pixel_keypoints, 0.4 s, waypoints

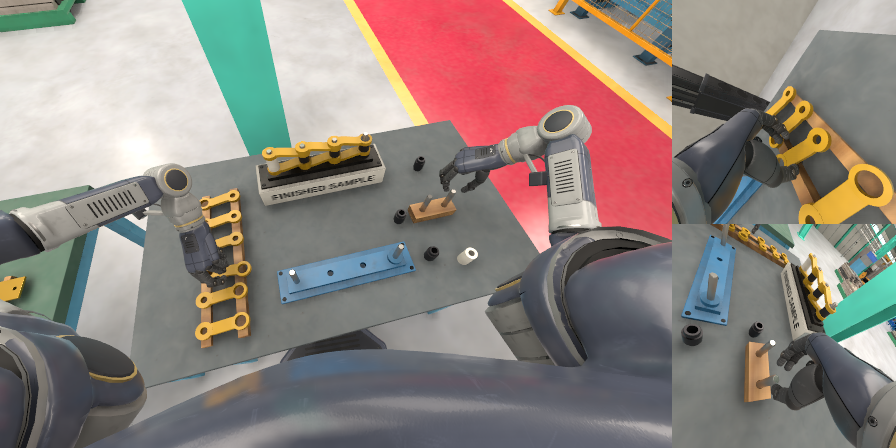R 323 -99 662, 0 47 88, -96 -24 13, 29, tips 15 25 124, 23 69 125, 6 69 125, -10 40 66, -21 39 60. L -292 108 623, 24 44 87, -10 -88 47, 42, tips 15 -19 125, 23 -75 126, 6 -76 125, -10 -40 66, -22 -39 60. Base. Head -9 62. Camera 660, 0 -47 -88

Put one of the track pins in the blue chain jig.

R641396500630447499607440501t500500500i500500500m500500500r500500500l500500500 L355546549390553537388583545t500494500i500505500m500504500r500500500l500500500 B500500500
